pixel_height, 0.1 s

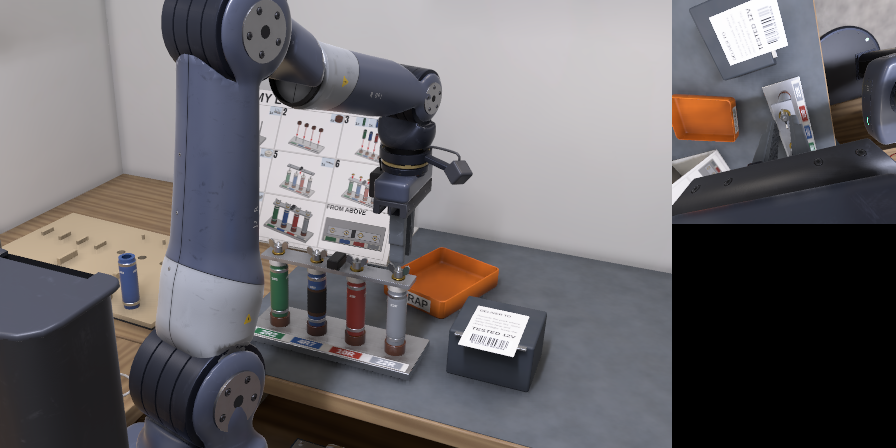R 96 471 974, 0 100 0, -40 0 -92, 18. Camera 652, 0 41 91, 100 -1 0

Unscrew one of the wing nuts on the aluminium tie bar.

R399260164500500500500
